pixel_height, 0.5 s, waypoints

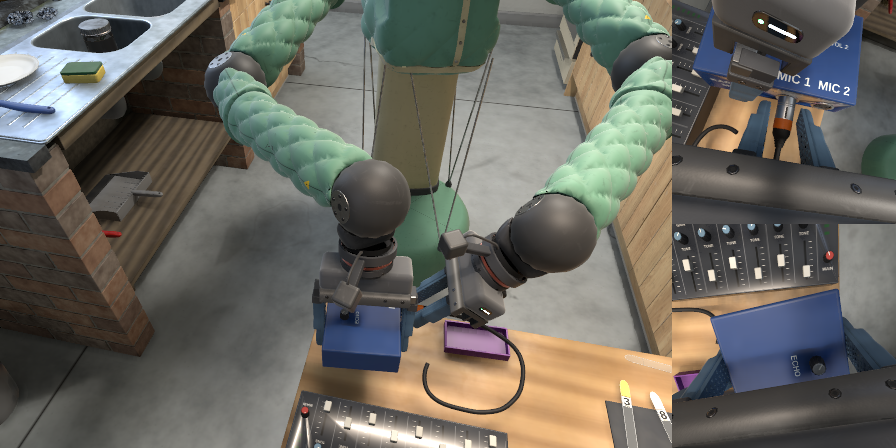R 31 544 333, -3 97 -26, -100 0 9, 100. L 110 534 373, -63 77 6, 9 0 100, 29. Camera 665, 0 70 71, 100 1 0

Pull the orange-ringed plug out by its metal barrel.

R361335122500500499490 L411309124499500499500
